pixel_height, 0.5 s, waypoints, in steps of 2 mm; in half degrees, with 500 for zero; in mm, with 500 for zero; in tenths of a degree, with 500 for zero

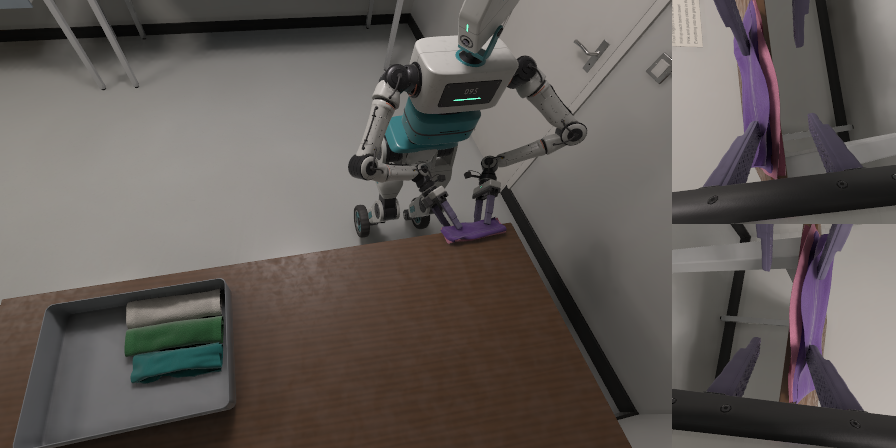R 540 1107 661, 54 32 -78, 7 -94 -33, 65. L 662 1109 686, -20 32 -93, -7 94 34, 66. Base. Camera 1888, 5 86 51, 100 -6 0

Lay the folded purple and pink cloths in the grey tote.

R454226395500500500477 L482222394500500500476 B500500500
